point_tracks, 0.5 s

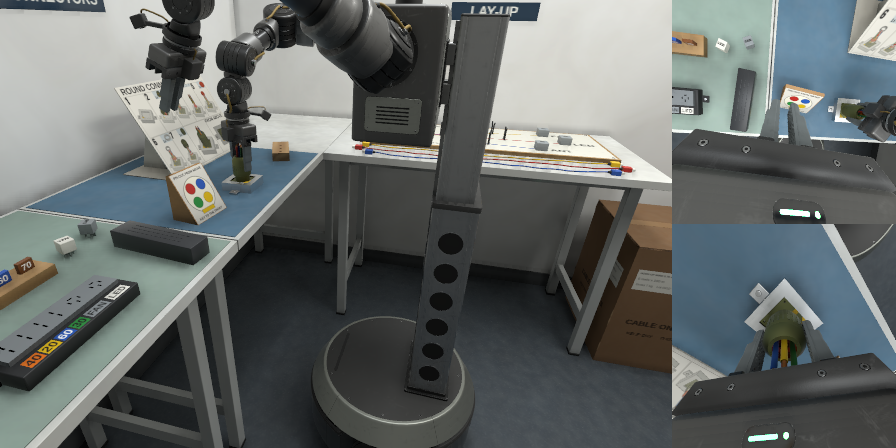R -273 -173 1155, -2 89 45, 71 33 -62, 50. L -347 -249 827, -40 74 54, 36 -42 84, 13. Base. Camera 1292, 1 -89 -45
0: (236.9, 121.8, 1.101)
1: (234.2, 160.6, 1.177)
2: (247.8, 166.3, 1.133)
10: (179.0, 46.7, 0.762)
11: (173.8, 102.1, 0.841)
12: (162.6, 104.7, 0.813)
base: (0.000, 0.000, 0.000)

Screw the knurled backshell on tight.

0: (236.8, 121.9, 1.100)
1: (244.3, 159.0, 1.192)
2: (236.9, 168.4, 1.116)
10: (179.0, 46.9, 0.762)
11: (173.9, 102.3, 0.841)
12: (162.5, 104.9, 0.813)
